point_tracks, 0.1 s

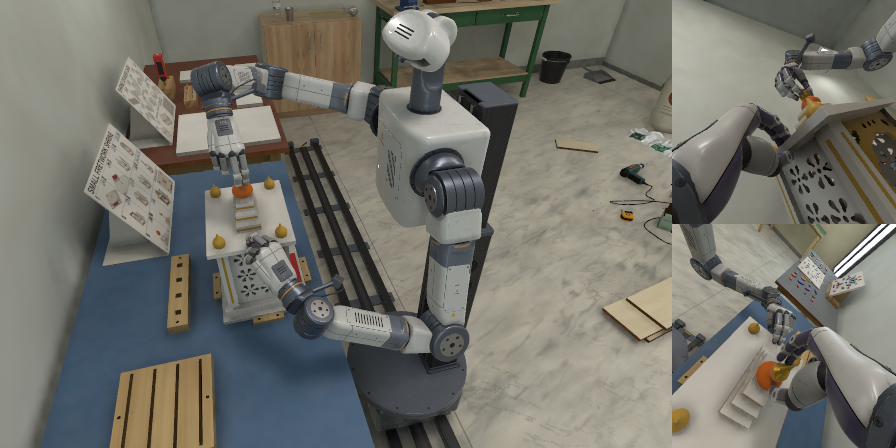R -229 -115 1016, 1 78 63, 33 59 -74, 37, tips 15 21 124, 24 72 125, 6 73 125, -10 40 66, -22 39 60. L -188 56 993, -67 -22 71, 20 87 46, 7, tips 15 -39 124, 23 -60 124, 7 -61 125, -10 -43 56, -22 -42 51. Base. Camera 895, -1 -78 -63
0: (229.9, 128.2, 0.941)
1: (236.3, 168.6, 1.038)
2: (240.3, 180.9, 0.995)
3: (0.015, 0.021, 0.124)
4: (0.024, 0.072, 0.125)
5: (0.006, 0.073, 0.125)
6: (-0.010, 0.040, 0.066)
7: (-0.022, 0.039, 0.060)
10: (284.3, 261.8, 0.908)
11: (255.5, 251.9, 0.999)
12: (252.2, 242.1, 0.987)
13: (0.015, -0.039, 0.124)
14: (0.023, -0.060, 0.124)
15: (0.007, -0.061, 0.125)
16: (-0.010, -0.043, 0.056)
17: (-0.022, -0.042, 0.051)
base: (0.000, 0.000, 0.000)

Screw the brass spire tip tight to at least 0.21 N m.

0: (230.5, 128.3, 0.941)
1: (234.0, 169.5, 1.035)
2: (243.7, 180.2, 0.997)
5: (0.006, 0.074, 0.125)
7: (-0.021, 0.039, 0.060)
10: (284.6, 261.5, 0.908)
11: (255.4, 250.5, 0.997)
12: (253.0, 243.3, 0.988)
13: (0.018, -0.073, 0.106)
14: (0.022, -0.046, 0.119)
15: (0.005, -0.045, 0.117)
